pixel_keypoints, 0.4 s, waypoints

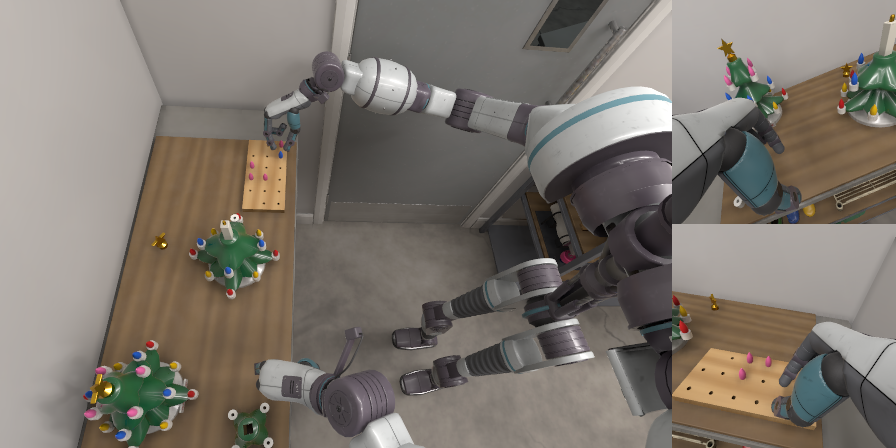R -167 -237 1129, -13 79 60, -99 -12 -6, 7, tips 21 38 154, 24 78 155, 8 54 93. L -103 298 783, -11 23 97, 99 2 11, 35, tips 21 -20 153, 21 -97 155, 8 -54 93. Base. Camera 995, 10 -45 -88

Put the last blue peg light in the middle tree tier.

R446334529450391527439389527t500500500i500500500m500500500 L448727501464713501434713500t500500500i500500500m500500499
